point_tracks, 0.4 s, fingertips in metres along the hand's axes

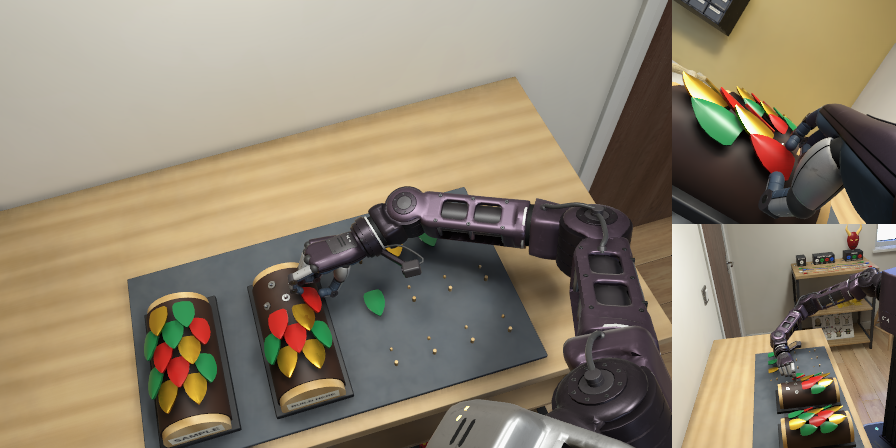R -44 110 995, -45 75 48, -82 -13 -56, 16, tips 15 19 89, 14 59 90, 5 38 54, -8 35 48, -18 35 43. Base. Camera 961, -8 -55 -83
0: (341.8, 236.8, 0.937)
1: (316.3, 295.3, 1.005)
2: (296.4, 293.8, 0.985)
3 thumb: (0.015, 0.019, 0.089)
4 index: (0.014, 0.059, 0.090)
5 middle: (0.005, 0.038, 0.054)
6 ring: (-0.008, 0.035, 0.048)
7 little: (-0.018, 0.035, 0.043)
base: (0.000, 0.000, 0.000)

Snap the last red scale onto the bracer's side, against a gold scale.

0: (342.5, 235.4, 0.935)
1: (313.5, 294.1, 0.999)
2: (302.0, 293.3, 0.987)
3 thumb: (0.014, 0.021, 0.090)
4 index: (0.015, 0.052, 0.090)
6 ring: (-0.008, 0.034, 0.049)
7 little: (-0.018, 0.034, 0.044)
base: (0.000, 0.000, 0.002)
